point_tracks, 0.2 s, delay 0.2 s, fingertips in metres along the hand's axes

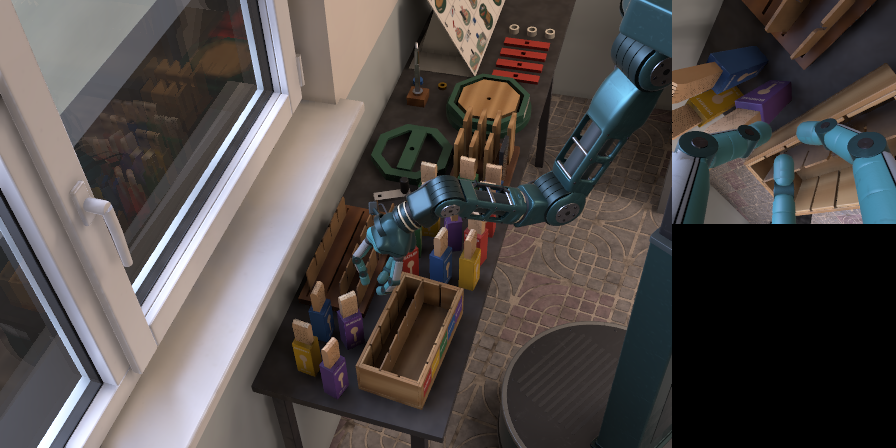R 83 117 1760, -24 81 54, 97 25 6, 26, tips 0 -21 153, 19 11 152, -18 11 153. Base. Camera 1527, -9 -68 -73
0: (392.3, 233.1, 1.696)
1: (364.9, 277.5, 1.759)
2: (386.8, 283.1, 1.762)
3 thumb: (0.000, -0.021, 0.153)
4 index: (0.019, 0.011, 0.152)
5 middle: (-0.018, 0.011, 0.153)
base: (0.000, 0.000, 0.000)

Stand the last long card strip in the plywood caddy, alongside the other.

0: (368.8, 207.2, 1.783)
1: (334.1, 248.9, 1.829)
2: (353.6, 259.0, 1.829)
3 thumb: (0.000, -0.022, 0.153)
5 middle: (-0.019, 0.011, 0.152)
